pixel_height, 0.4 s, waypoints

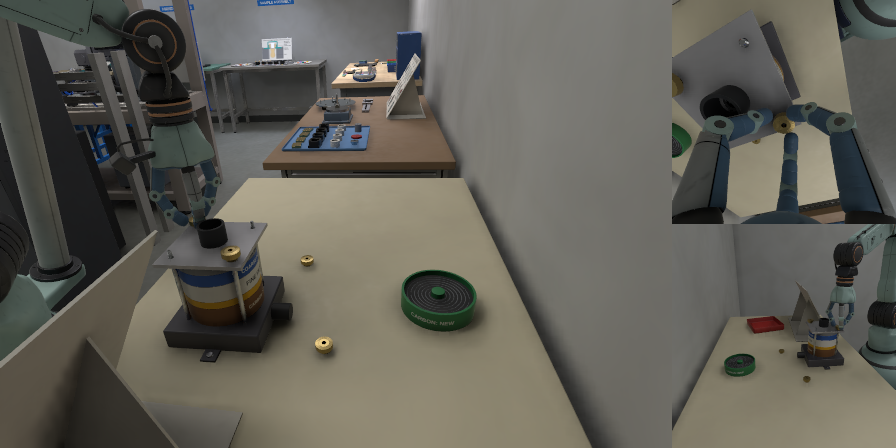R -237 261 539, 0 100 -1, -49 0 87, 27, tips 0 -24 146, 20 1 144, -13 18 145. Base. Camera 431, -2 47 88, 100 5 0

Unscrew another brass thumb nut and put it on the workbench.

R195212174500612500503t500499500i501512504m493494501 B500500500
